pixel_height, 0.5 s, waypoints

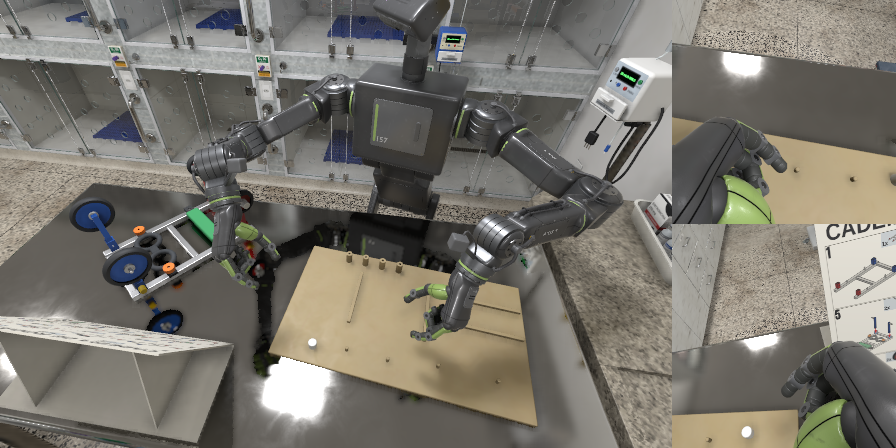R -136 520 420, 68 70 -20, -48 23 -85, 34, tips 15 13 124, 15 80 125, 6 44 75, -10 40 66, -21 39 60. L 159 600 367, -66 71 24, -10 -40 91, 34, tips 15 -13 124, 15 -81 125, 6 -44 74, -10 -40 66, -22 -39 59. Base. Camera 725, 1 69 73, 100 -1 0

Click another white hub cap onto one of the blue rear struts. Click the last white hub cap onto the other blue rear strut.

R300311125508479562501t500500500i500500500m500500499r500500500l501500500 L445306103482491440501t501501500m500500500r500500500l500500500 B500500500
